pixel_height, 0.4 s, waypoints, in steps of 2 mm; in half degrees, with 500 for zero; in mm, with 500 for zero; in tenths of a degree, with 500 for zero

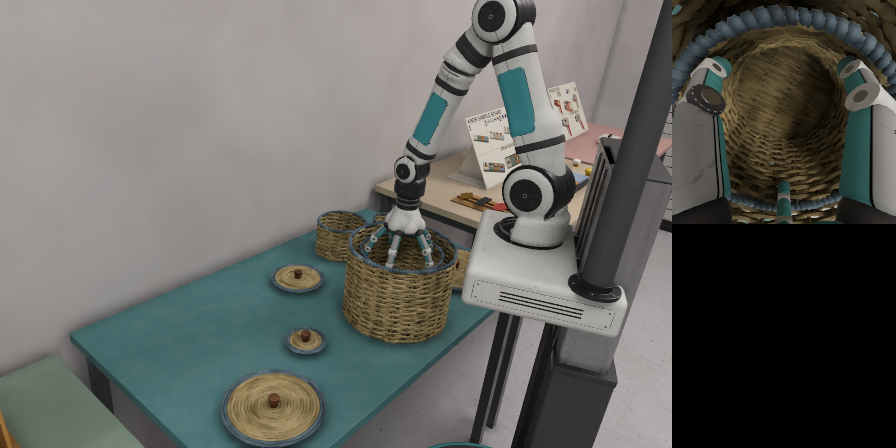R 218 682 1264, 0 100 0, 17 0 -98, 158, tips 0 -94 144, 90 -30 144, 56 76 144, -55 76 145, -90 -29 145. Base. Camera 1621, 3 43 90, 100 -7 0

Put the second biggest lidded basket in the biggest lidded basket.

R399263459500500500500t500489494i512497493m507511493r494512493l487496492
